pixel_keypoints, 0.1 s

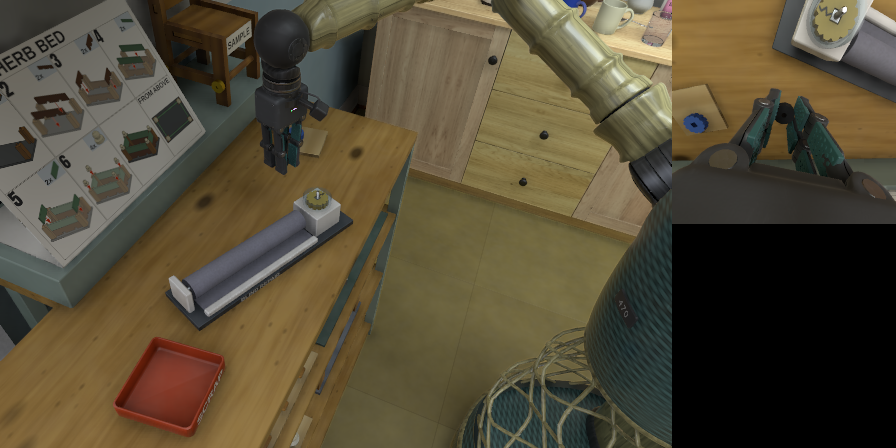R -102 -126 949, -8 70 71, -63 52 -58, 20. Camera 686, 8 -70 -71

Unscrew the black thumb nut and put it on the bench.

R444334521450411511441416526
